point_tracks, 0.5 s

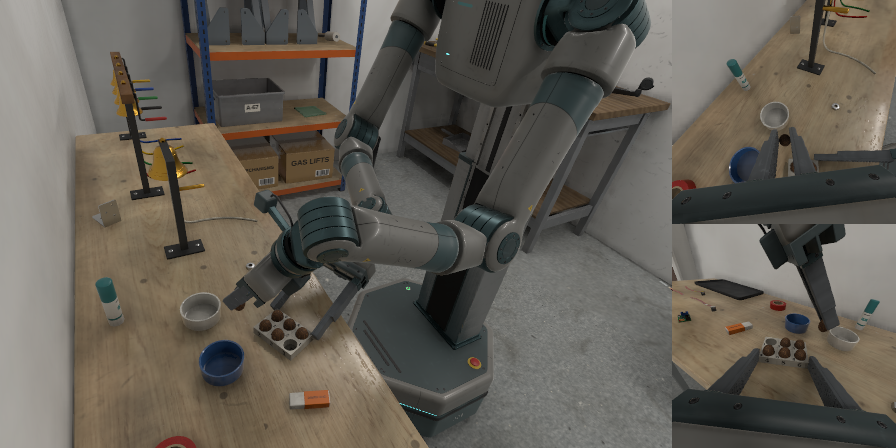R -71 171 731, -58 72 -38, -79 -40 46, 89. L -168 123 681, -61 45 65, 45 -48 75, 20. Camera 584, 9 -81 -57
0: (334.4, 266.8, 0.776)
1: (319.3, 332.2, 0.706)
2: (274.7, 301.9, 0.755)
10: (272.2, 268.8, 0.603)
11: (244.0, 287.9, 0.697)
12: (229.0, 302.5, 0.666)

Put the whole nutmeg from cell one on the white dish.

0: (334.2, 267.4, 0.777)
1: (317.1, 331.5, 0.709)
2: (276.5, 303.9, 0.755)
10: (268.9, 267.9, 0.603)
11: (240.4, 288.1, 0.695)
12: (227.8, 299.6, 0.670)
